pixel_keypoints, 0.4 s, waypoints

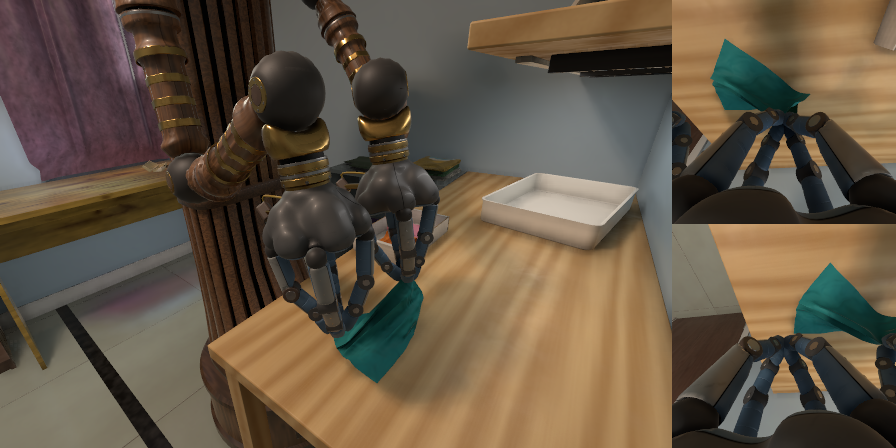R 0 125 410, 19 95 26, 98 -18 -5, 2, tips 0 -11 181, 11 0 181, 0 11 181, -11 0 181. L 115 74 517, 18 95 26, 0 -26 96, 1, tips 0 10 180, 12 2 181, -1 -11 181, -9 0 183. Base. Camera 1178, -4 -92 -40

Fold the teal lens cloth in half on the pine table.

R481507492494637489506633490t500507497i492502495m500492495r509501495 L557457496567559489568564498t500485491i477499486m501523485r525500485 B500500500
